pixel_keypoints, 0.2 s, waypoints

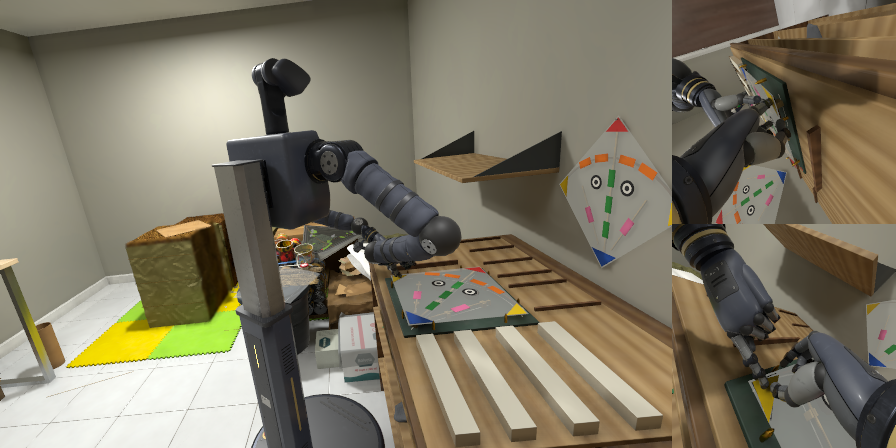R 248 171 1236, 33 76 57, 65 -62 44, 17, tips 16 24 124, 15 68 126, 7 44 74, -10 40 66, -22 40 59. L 261 141 1321, 94 35 5, 14 -50 85, 0, tips 33 -78 95, 26 -143 97, 5 -41 64, -10 -37 61, -22 -37 55. Base. Camera 1427, -11 -96 -27

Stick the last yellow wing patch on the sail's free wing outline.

R560529505564570503570557507t499493502i500500500m500500500r500500500l500500500 L537536500565550501565554501t500500500i502499499m500500500r500500500l500500500 B500500500
